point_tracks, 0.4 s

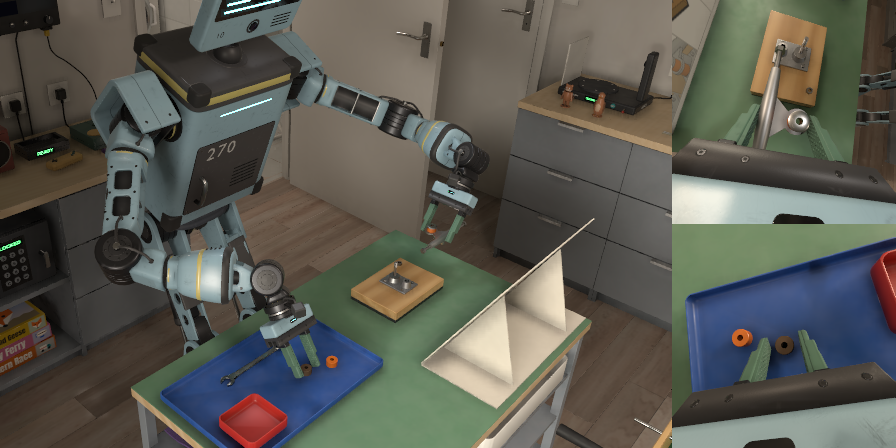R -63 303 1532, 38 92 10, -67 35 -66, 40. L 260 21 1851, -42 91 3, -76 -37 54, 65. Base. Camera 1862, 4 -86 -51
0: (283.2, 314.3, 1.520)
1: (314.9, 358.9, 1.552)
2: (295.2, 372.3, 1.512)
10: (455.9, 188.8, 1.847)
11: (422.5, 225.2, 1.874)
12: (450.1, 237.6, 1.828)
base: (0.000, 0.000, 0.000)

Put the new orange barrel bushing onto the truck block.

0: (299.5, 300.2, 1.520)
1: (331.5, 343.9, 1.555)
2: (313.6, 357.7, 1.514)
10: (455.9, 188.7, 1.847)
11: (424.3, 226.0, 1.871)
12: (448.3, 236.7, 1.831)
